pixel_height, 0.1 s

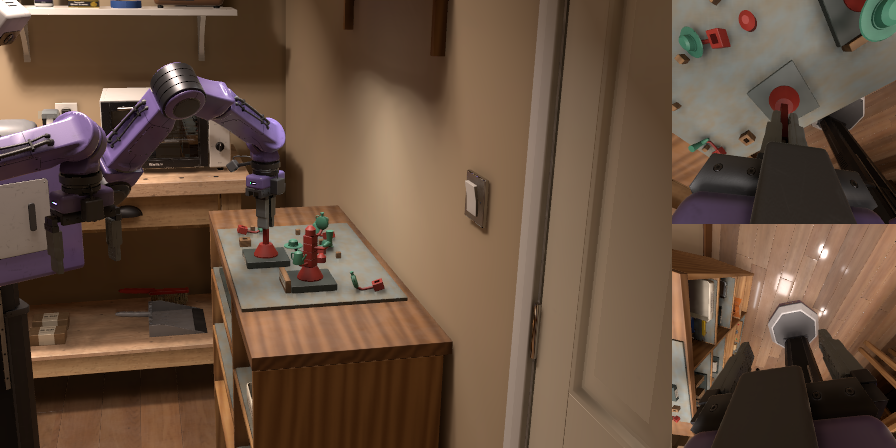R -421 482 1375, 0 100 0, -74 0 -67, 94. L -160 587 1961, 0 100 0, -54 0 -84, 11. Camera 696, 0 29 96, 100 -2 0

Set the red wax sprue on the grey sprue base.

R086258214 L265224102500500500496
